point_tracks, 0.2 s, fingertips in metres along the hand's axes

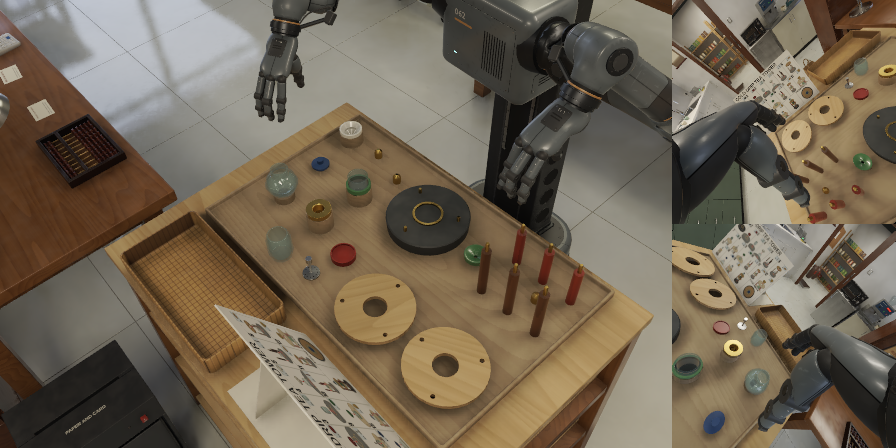R -105 -274 1446, 8 65 75, -42 71 -57, 96, tips 17 -13 122, 29 106 123, 6 107 125, -18 107 121. L 337 -92 1131, 9 65 75, 81 -49 32, 96, tips 17 13 122, 29 -106 123, 6 -107 125, -18 -107 121. Base. Camera 1173, -9 -65 -75
0: (279.1, 51.1, 1.356)
1: (299.1, 82.0, 1.479)
2: (274.8, 113.9, 1.413)
3 thumb: (0.017, -0.013, 0.122)
4 index: (0.029, 0.106, 0.123)
5 middle: (0.006, 0.107, 0.125)
6 ring: (-0.018, 0.107, 0.121)
10: (541.9, 115.1, 1.041)
11: (555.3, 154.0, 1.150)
12: (507.0, 185.2, 1.113)
13 thumb: (0.017, 0.013, 0.122)
14 index: (0.029, -0.106, 0.123)
15 middle: (0.006, -0.107, 0.125)
16 ring: (-0.018, -0.107, 0.121)
base: (0.000, 0.000, 0.000)

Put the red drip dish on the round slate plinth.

0: (279.1, 51.1, 1.355)
1: (299.1, 82.1, 1.479)
2: (274.8, 113.9, 1.413)
4 index: (0.029, 0.106, 0.124)
10: (537.6, 117.1, 1.043)
11: (552.0, 155.5, 1.152)
12: (502.5, 186.1, 1.117)
